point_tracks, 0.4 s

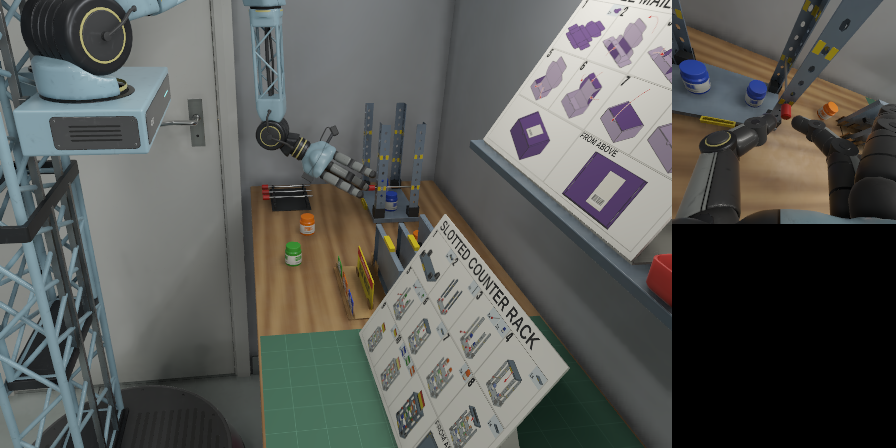R 67 -109 1533, 85 49 17, 14 10 -99, 19, tips 0 -22 175, 30 122 159, 0 20 178, -30 124 158. Base. Camera 1509, 3 -89 -45
0: (322.1, 161.3, 1.512)
1: (358.1, 183.4, 1.552)
2: (360.6, 183.8, 1.513)
3: (0.000, -0.022, 0.175)
4: (0.030, 0.122, 0.159)
5: (0.000, 0.020, 0.178)
6: (-0.030, 0.124, 0.158)
base: (0.000, 0.000, 0.000)

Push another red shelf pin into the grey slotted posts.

0: (321.3, 163.4, 1.531)
1: (356.9, 185.1, 1.571)
2: (359.4, 185.6, 1.532)
4: (0.030, 0.126, 0.157)
5: (0.000, 0.021, 0.178)
